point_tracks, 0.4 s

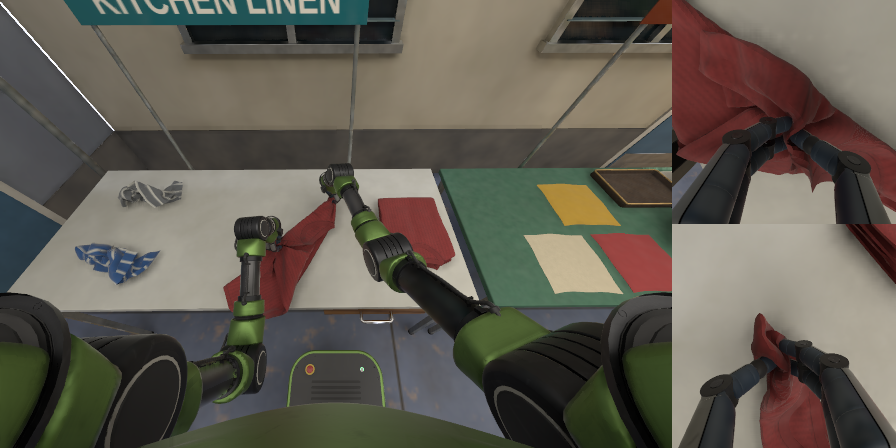R -7 -111 986, 14 43 89, 74 55 -38, 0, tips 0 -12 143, 12 3 146, -12 3 145. L -228 85 863, -3 57 82, 26 -79 55, 0, tips 0 14 143, 12 1 145, -12 2 144. Base. Head 0 55. Camera 1632, 0 -57 -82
0: (328.9, 181.4, 0.879)
1: (331.7, 196.5, 0.990)
2: (335.0, 198.9, 0.982)
3: (0.000, -0.012, 0.143)
4: (0.012, 0.003, 0.146)
5: (-0.012, 0.003, 0.145)
10: (269.3, 228.0, 0.764)
11: (276.8, 242.9, 0.868)
12: (274.7, 247.3, 0.857)
13: (0.000, 0.014, 0.143)
14: (0.012, 0.001, 0.145)
15: (-0.012, 0.002, 0.144)
base: (0.000, 0.000, 0.000)
head: (0.000, 0.960)

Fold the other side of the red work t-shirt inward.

0: (329.0, 181.4, 0.879)
1: (331.7, 196.5, 0.990)
2: (335.1, 198.9, 0.982)
3: (0.000, 0.015, 0.127)
4: (0.012, -0.022, 0.131)
5: (-0.012, -0.017, 0.133)
10: (268.1, 226.4, 0.760)
11: (275.8, 241.6, 0.865)
12: (273.6, 246.0, 0.853)
13: (0.000, -0.013, 0.128)
14: (0.012, 0.023, 0.131)
15: (-0.012, 0.022, 0.132)
head: (-0.001, 0.957)
